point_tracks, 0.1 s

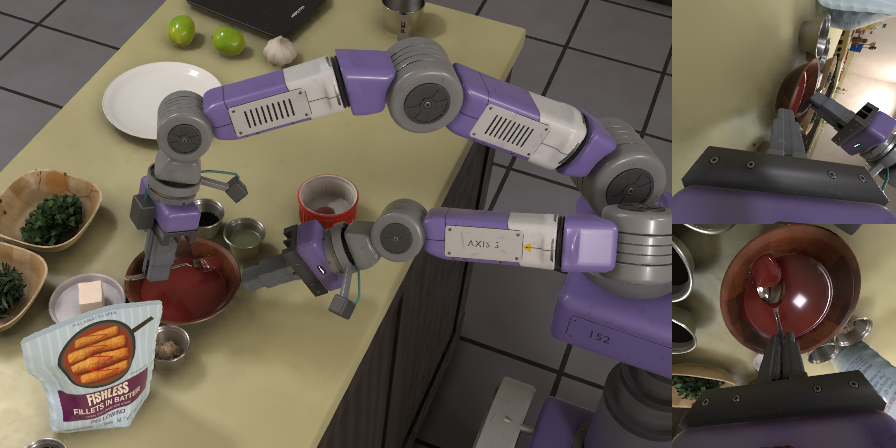R -244 60 1418, -25 82 51, 48 56 -67, 7. L -114 75 1427, -89 30 34, -45 -63 -64, 0. Camera 1129, 3 -69 -72
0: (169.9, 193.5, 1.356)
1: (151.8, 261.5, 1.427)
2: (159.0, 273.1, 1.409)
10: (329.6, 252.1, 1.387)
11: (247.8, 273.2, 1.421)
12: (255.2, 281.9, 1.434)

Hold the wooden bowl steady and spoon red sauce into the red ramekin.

0: (169.8, 193.5, 1.356)
1: (152.6, 262.9, 1.425)
2: (158.0, 271.7, 1.411)
10: (330.4, 253.2, 1.389)
11: (244.0, 268.3, 1.414)
12: (258.9, 286.7, 1.441)
